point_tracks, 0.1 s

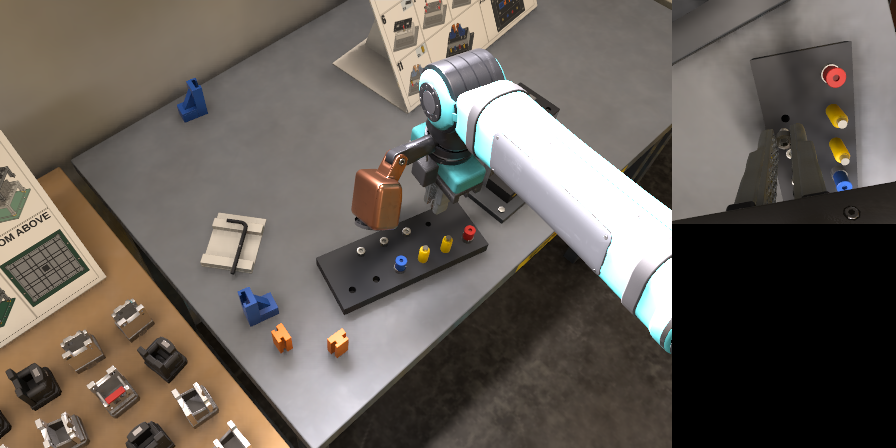R 150 -35 907, 0 55 84, 49 73 -48, 12. Camera 823, 0 -54 -84
0: (447.5, 146.9, 0.806)
1: (428.9, 191.8, 0.914)
2: (441.1, 207.1, 0.899)

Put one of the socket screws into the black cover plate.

0: (468.2, 115.0, 0.784)
1: (448.0, 168.5, 0.888)
2: (458.4, 176.4, 0.880)
